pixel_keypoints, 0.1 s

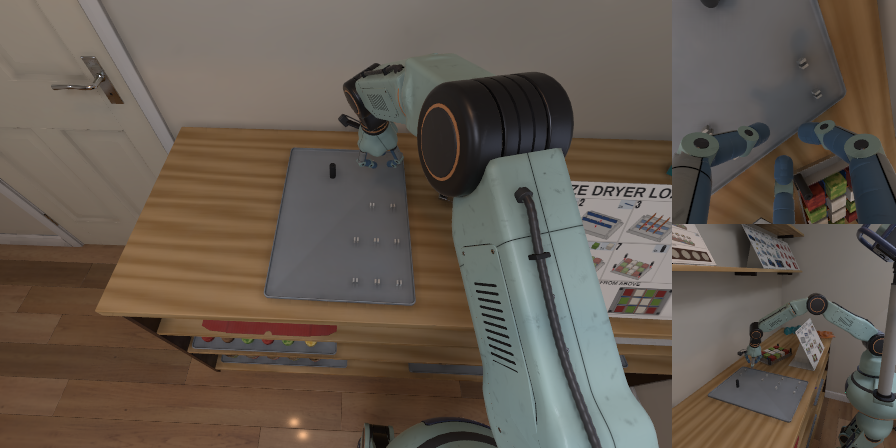R 118 -166 828, 23 31 92, 87 -50 -4, 29, tips 0 -23 146, 20 12 147, -19 11 146. Base. Camera 698, 0 -56 -83

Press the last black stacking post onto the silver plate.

R519364507523406508536392507t500501500i500500500m500500500 B500500500
